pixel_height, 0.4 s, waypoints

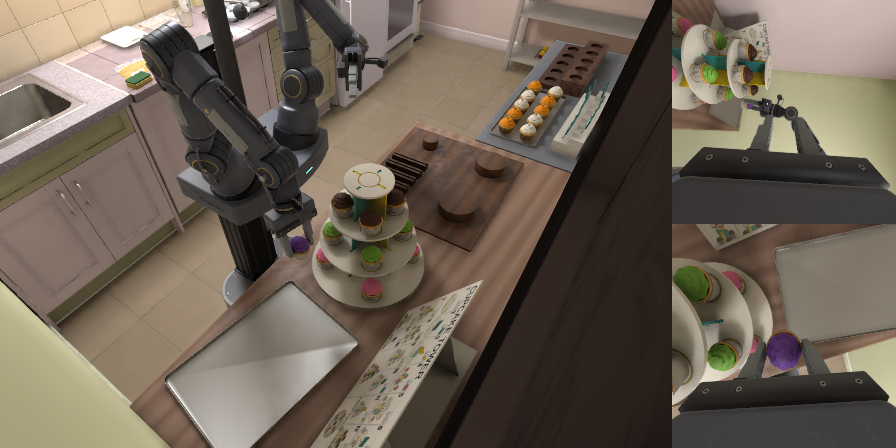R -123 788 664, 11 99 -13, -78 0 -63, 50. L 19 606 1066, -5 2 -100, -1 -100 -2, 31. Base. Camera 988, -3 73 68, 100 4 0

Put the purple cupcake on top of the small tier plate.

R319194335500500500499 L352086382 B500500500
